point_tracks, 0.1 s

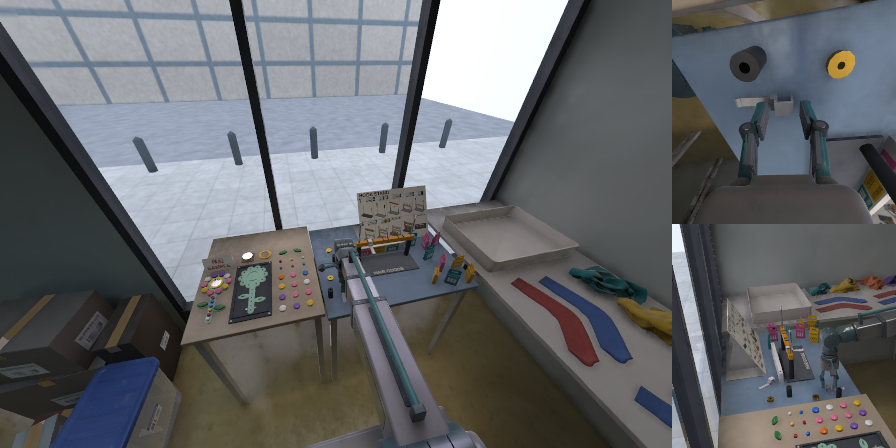R 31 275 1017, 0 80 60, -14 -59 79, 41. Base. Camera 823, 0 -80 -60
0: (342.3, 265.3, 0.945)
1: (342.9, 289.0, 0.993)
2: (340.7, 278.2, 1.041)
base: (0.000, 0.000, 0.000)

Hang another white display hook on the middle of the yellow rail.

0: (342.2, 266.2, 0.948)
1: (342.8, 289.8, 0.996)
2: (340.7, 279.0, 1.044)
